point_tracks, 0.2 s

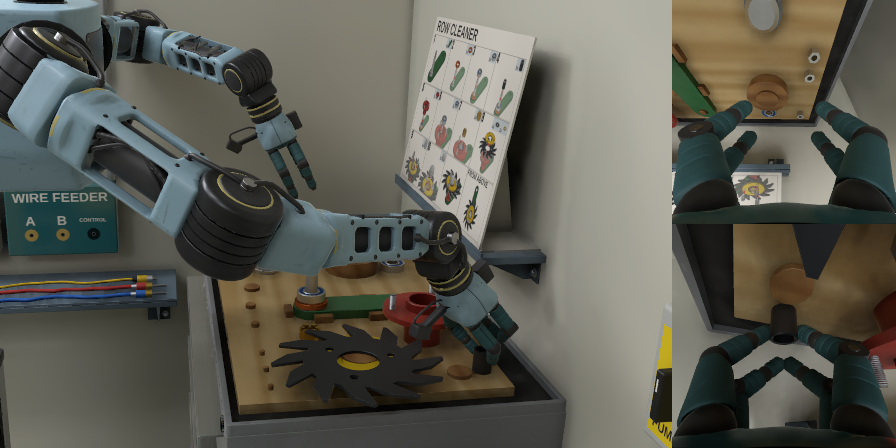R 220 169 1182, 47 70 54, -53 -27 81, 22, tips 18 -19 130, 19 19 131, -19 6 127, -19 -7 127. L -69 -78 1534, 39 85 35, -19 -30 94, 62, tips 18 39 131, 19 -39 131, -19 -38 131, -19 39 131. Base. Camera 563, 4 -95 -30
0: (456.8, 286.4, 1.117)
1: (499.5, 347.5, 1.165)
2: (479.8, 336.2, 1.198)
3: (0.018, -0.019, 0.130)
4: (0.019, 0.019, 0.131)
5: (-0.019, 0.006, 0.127)
6: (-0.019, -0.007, 0.127)
10: (270.4, 122.6, 1.492)
11: (294.4, 175.2, 1.573)
12: (301.0, 186.3, 1.496)
13: (0.018, 0.039, 0.131)
14: (0.019, -0.039, 0.131)
15: (-0.019, -0.038, 0.131)
16: (-0.019, 0.039, 0.131)
base: (0.000, 0.000, 0.000)

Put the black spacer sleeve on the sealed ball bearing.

0: (456.8, 286.5, 1.117)
1: (495.9, 345.5, 1.171)
2: (483.3, 338.3, 1.192)
3: (0.018, -0.009, 0.127)
4: (0.019, 0.003, 0.125)
5: (-0.019, 0.003, 0.125)
6: (-0.019, -0.003, 0.125)
10: (270.3, 122.5, 1.492)
11: (294.3, 175.1, 1.572)
12: (300.9, 186.2, 1.496)
15: (-0.019, -0.039, 0.131)
